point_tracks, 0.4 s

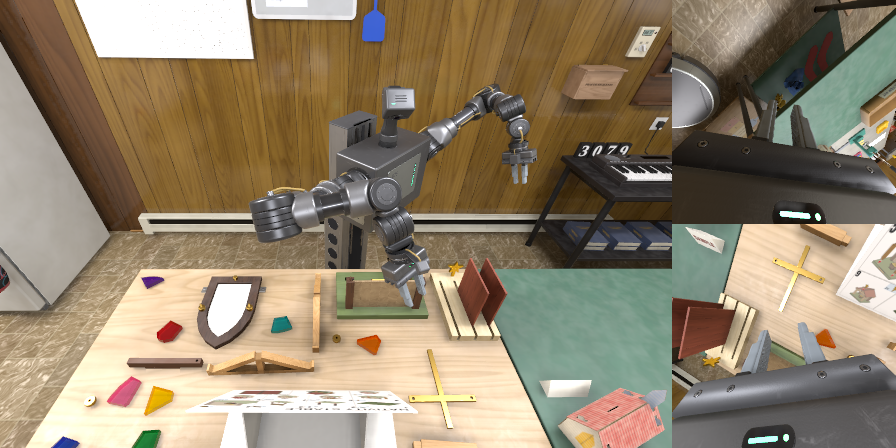R 200 181 790, 34 85 40, -78 49 -39, 39. L 739 -175 1255, 23 93 30, 61 11 -79, 21. Base. Camera 882, 1 -79 -62
0: (401.8, 256.2, 0.742)
1: (421.7, 287.9, 0.802)
2: (405.9, 301.4, 0.779)
10: (517.6, 149.7, 1.218)
11: (524.7, 179.4, 1.238)
12: (513.7, 179.4, 1.271)
base: (0.000, 0.000, 0.000)

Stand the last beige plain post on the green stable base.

0: (401.5, 256.1, 0.742)
1: (421.4, 288.0, 0.801)
2: (405.5, 301.4, 0.779)
10: (517.5, 149.6, 1.218)
11: (524.6, 179.4, 1.238)
12: (513.6, 179.4, 1.271)
base: (0.000, 0.000, -0.235)
